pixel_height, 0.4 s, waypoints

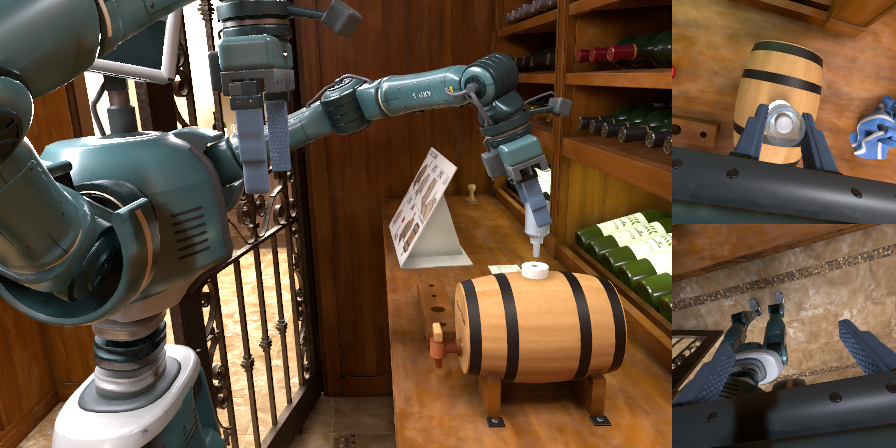R -71 82 532, 0 100 0, -8 0 -100, 110. L 284 211 775, 34 94 -3, -6 -1 -100, 33. Base. Camera 502, -2 26 97, 100 6 0

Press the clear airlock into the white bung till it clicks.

L537223276500500500467
